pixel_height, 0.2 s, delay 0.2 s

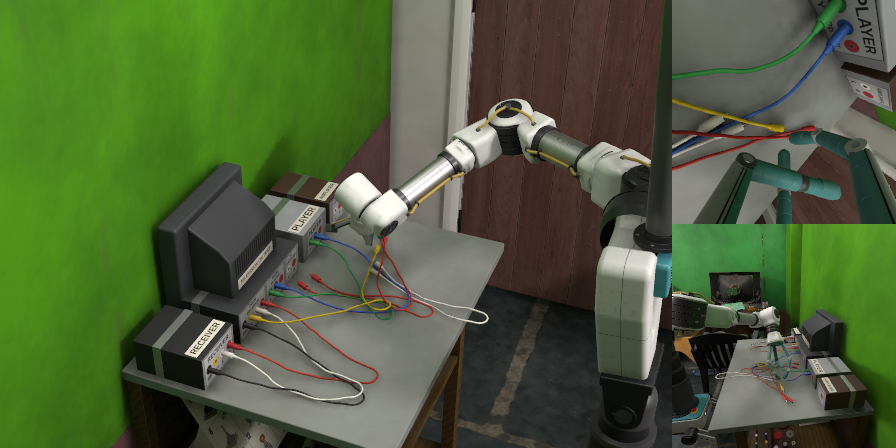R 78 1399 2004, 15 79 60, 18 -62 77, 41, tips 0 53 154, 12 7 200, -11 7 199. Base. Camera 1454, -1 56 83, 100 1 0

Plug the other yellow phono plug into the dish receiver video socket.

R374248027494498502499i500500500m500500500 B500500500
